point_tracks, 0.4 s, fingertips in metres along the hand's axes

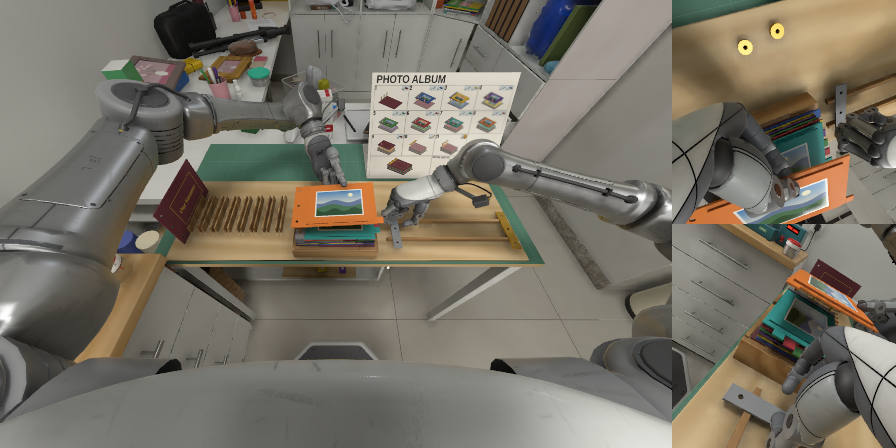R 165 1 600, -13 66 74, -99 -9 -9, 11, tips 16 31 122, 18 70 123, 7 46 80, -11 44 71. L 16 -97 555, 39 76 -52, -5 -54 -84, 0, tips 17 -43 134, 18 -58 135, 7 -49 68, -11 -46 60. Base. Head 0 55. Camera 541, 0 -57 -82
0: (414.1, 188.8, 0.511)
1: (402.2, 223.9, 0.601)
2: (391.2, 222.9, 0.598)
3 thumb: (0.016, 0.031, 0.122)
4 index: (0.018, 0.070, 0.123)
5 middle: (0.007, 0.046, 0.080)
6 ring: (-0.011, 0.044, 0.071)
10: (324.1, 154.6, 0.617)
11: (341.4, 181.1, 0.546)
12: (341.7, 186.6, 0.563)
13 thumb: (0.017, -0.043, 0.134)
14 index: (0.018, -0.058, 0.135)
15 middle: (0.007, -0.049, 0.068)
16 ring: (-0.011, -0.046, 0.060)
base: (0.000, 0.000, 0.000)
head: (0.000, 0.959)

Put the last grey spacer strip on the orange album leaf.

0: (412.3, 192.3, 0.522)
1: (400.9, 226.3, 0.613)
2: (390.1, 225.3, 0.610)
5 middle: (0.007, 0.047, 0.079)
10: (324.6, 157.7, 0.624)
11: (341.7, 184.3, 0.553)
12: (342.1, 189.7, 0.570)
13 thumb: (0.020, -0.071, 0.121)
14 index: (0.023, -0.030, 0.120)
head: (-0.001, 0.958)
